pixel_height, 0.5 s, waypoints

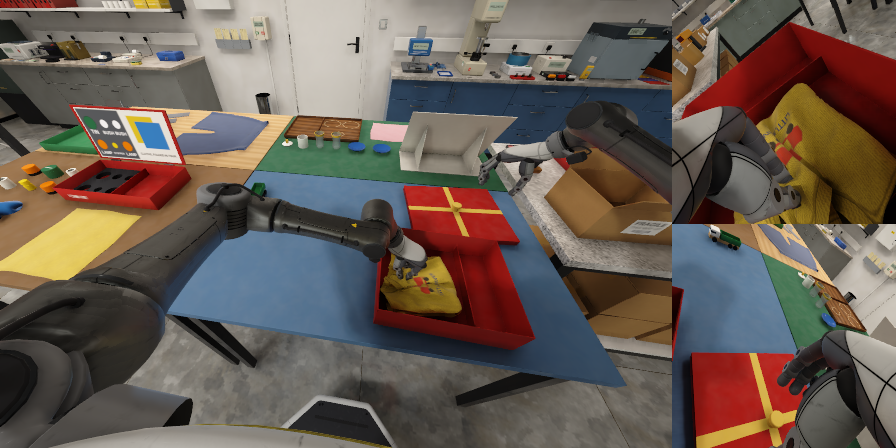R 481 403 546, 0 100 0, -69 0 73, 64, tips 12 11 134, 25 91 135, 6 91 135, -12 92 131. L 203 587 352, 0 100 0, -98 0 19, 0, tips 17 -42 135, 17 -59 136, 7 -49 68, -11 -47 60. Base. Head 9 46. Camera 626, 0 72 69, 100 0 0

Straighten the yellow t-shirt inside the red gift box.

R497185223500500500501t500500500i500500500m500500500r500501500 L404268053t504468485i507534483m500500500r500500500 B500500500 E500500
